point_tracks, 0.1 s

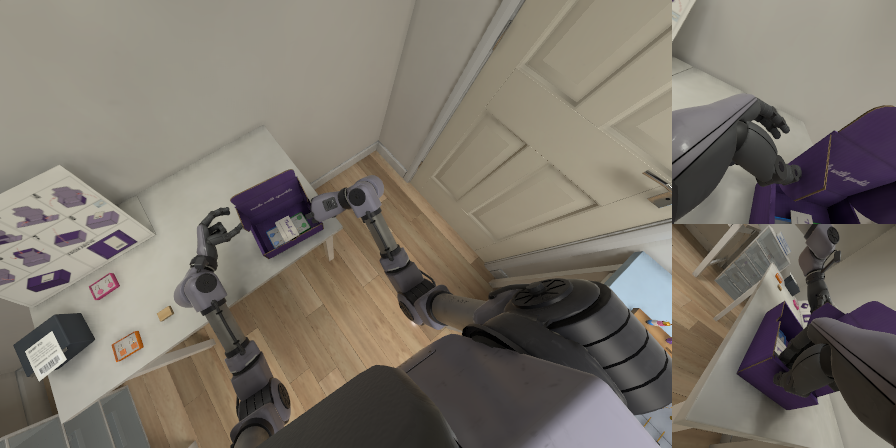R -63 -26 766, -36 9 93, -86 35 -37, 4, tips 15 38 124, 21 56 125, 5 58 125, -12 43 56, -28 40 50. L -313 -15 678, 62 -57 55, 76 62 -20, 51, tips 15 -14 125, 23 -80 126, 5 -80 125, -11 -40 66, -27 -38 60. Base. Camera 1583, 0 -32 -95
0: (328.2, 210.2, 0.655)
1: (319.7, 214.2, 0.771)
2: (313.5, 216.6, 0.762)
3: (0.015, 0.038, 0.124)
4: (0.021, 0.056, 0.125)
5: (0.005, 0.058, 0.125)
6: (-0.012, 0.043, 0.056)
7: (-0.028, 0.040, 0.050)
10: (193.6, 242.4, 0.613)
11: (239.5, 225.4, 0.671)
12: (224.0, 210.9, 0.686)
13: (0.015, -0.014, 0.125)
14: (0.023, -0.080, 0.126)
15: (0.005, -0.080, 0.125)
16: (-0.011, -0.040, 0.066)
17: (-0.027, -0.038, 0.060)
base: (0.000, 0.000, 0.000)

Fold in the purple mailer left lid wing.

0: (328.2, 210.8, 0.659)
1: (319.3, 215.0, 0.774)
2: (314.1, 216.9, 0.766)
3: (0.021, 0.070, 0.108)
4: (0.020, 0.038, 0.117)
5: (0.005, 0.039, 0.115)
10: (194.0, 242.5, 0.613)
11: (240.5, 226.1, 0.671)
12: (224.1, 210.6, 0.686)
13: (0.015, -0.009, 0.125)
15: (0.005, -0.081, 0.125)
17: (-0.027, -0.038, 0.059)
